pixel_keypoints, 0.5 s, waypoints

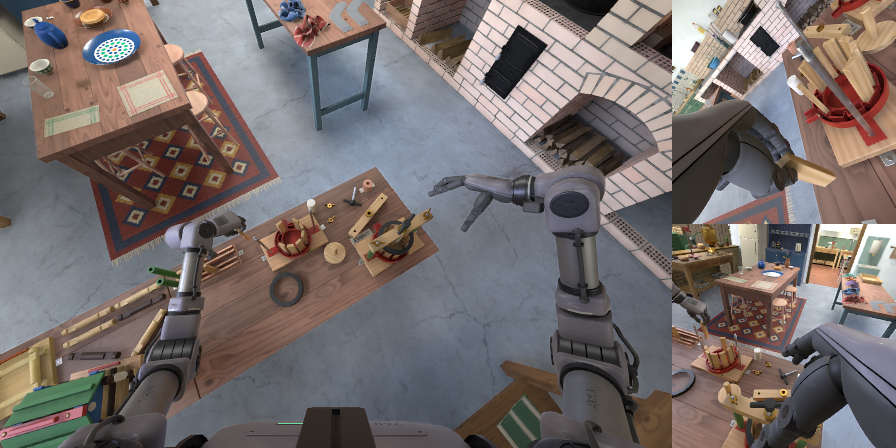R 292 -38 576, -42 55 72, -51 -80 32, 96, tips 15 -12 123, 26 105 124, 5 106 125, -16 106 122, -40 102 103. L -376 24 862, -11 23 97, -73 64 -24, 6, tips 15 -37 124, 21 -58 125, 5 -57 125, -12 -43 56, -28 -40 51. Base. Head 0 69. Camera 981, 0 -36 -93

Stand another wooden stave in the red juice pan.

R654427500t500500500 L413494490422504496427504490t502481493i499510497m500509496r500500500l500500501 B500500500
